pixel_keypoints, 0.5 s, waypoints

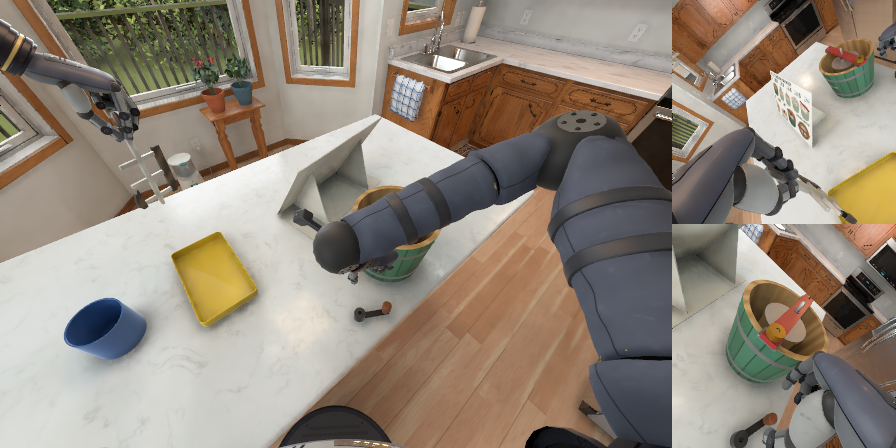R 64 99 549, 0 67 74, 68 -54 49, 34, tips 15 12 124, 15 78 125, 6 43 74, -10 40 66, -21 39 60. L -411 -177 477, 0 67 74, -77 47 -42, 0, tips 18 -38 124, 25 -52 126, 6 -54 125, -10 -43 56, -22 -42 51. Base. Head -2 48. Camera 664, 0 -67 -74

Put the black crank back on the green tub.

R526590664516632647529616631t500505500i500499500m500500500r500501500l500500500 L239254499t496489496i498506498m499509495r500501500l500500500 B500500500
